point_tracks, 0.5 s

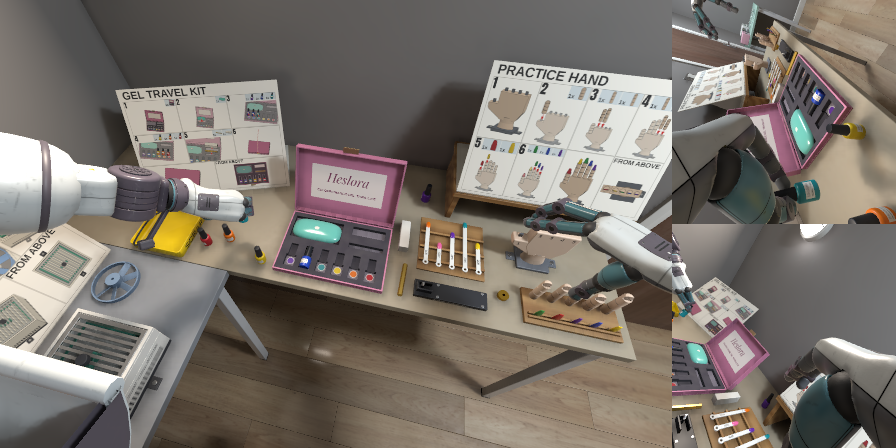R 389 56 563, -20 23 95, -44 -89 13, 119, tips 21 -14 152, 30 130 154, 6 130 155. L -236 -43 787, 5 -8 100, -100 -8 4, 1, tips 21 -43 153, 24 -74 154, 9 -56 79. Base. Head 13 54. Camera 743, 0 -58 -81
0: (629.7, 243.2, 0.449)
1: (577.1, 291.2, 0.555)
2: (535.9, 219.7, 0.572)
3: (0.021, -0.014, 0.152)
4: (0.030, 0.130, 0.154)
5: (0.006, 0.130, 0.155)
10: (218.6, 207.3, 0.667)
11: (234.6, 205.3, 0.787)
12: (243.0, 206.0, 0.786)
13: (0.021, -0.043, 0.153)
14: (0.024, -0.074, 0.154)
15: (0.009, -0.056, 0.079)
base: (0.000, 0.000, 0.000)
head: (0.224, 0.949)

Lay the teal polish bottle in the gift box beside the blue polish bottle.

0: (629.7, 243.4, 0.449)
1: (577.1, 291.4, 0.554)
2: (535.9, 219.9, 0.572)
10: (224.9, 202.9, 0.661)
11: (239.6, 205.8, 0.782)
12: (247.7, 206.5, 0.781)
13: (0.023, -0.054, 0.150)
14: (0.025, -0.065, 0.152)
